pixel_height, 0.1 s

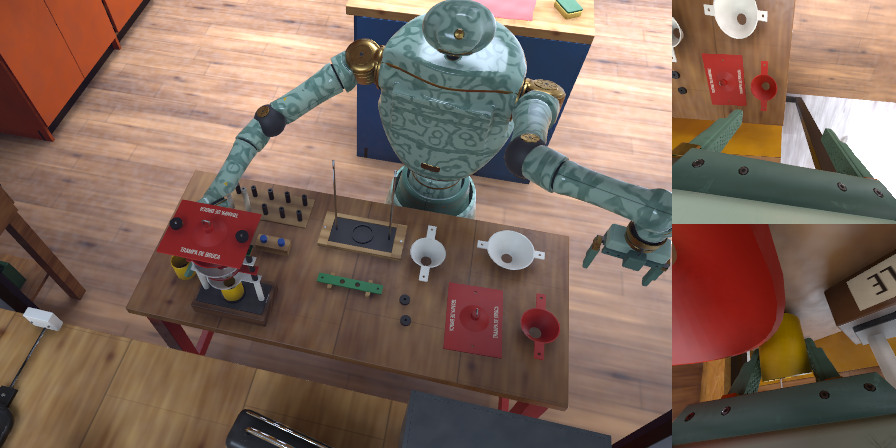R -475 1320 775, -51 68 -53, 72 0 -69, 55. L 567 1017 570, 0 100 0, 93 0 -37, 110. Base. Camera 1365, -2 82 57, 100 3 0

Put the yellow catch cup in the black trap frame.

R179256080500500500495 L616269349 B500500500
